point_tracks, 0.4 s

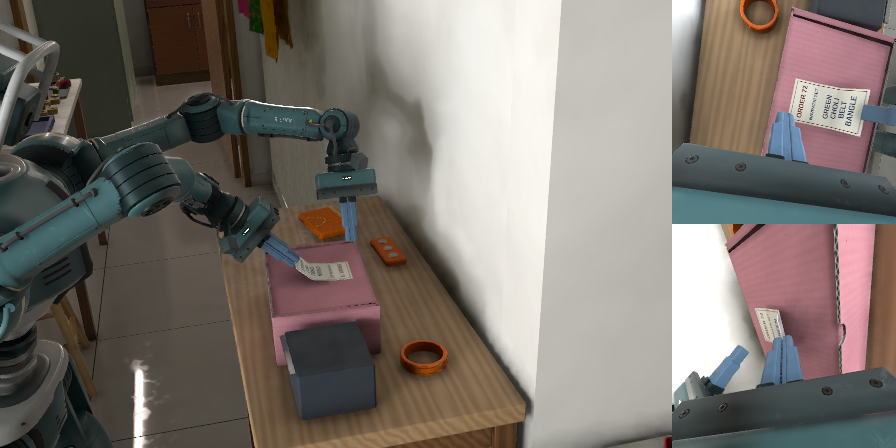R -82 63 1449, 75 55 37, -65 72 23, 0. L 29 21 1486, 10 99 1, -99 11 -10, 0. Base. Camera 801, -5 -91 -42
0: (238.7, 220.7, 1.405)
1: (293.8, 253.0, 1.446)
2: (286.9, 260.8, 1.451)
10: (343.5, 170.8, 1.485)
11: (345.0, 234.5, 1.485)
12: (355.4, 233.4, 1.487)
base: (0.000, 0.000, 0.000)

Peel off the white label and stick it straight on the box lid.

0: (237.3, 228.9, 1.410)
1: (292.2, 260.8, 1.452)
2: (285.2, 268.6, 1.457)
10: (343.5, 170.7, 1.485)
11: (344.9, 234.4, 1.486)
12: (355.4, 233.3, 1.488)
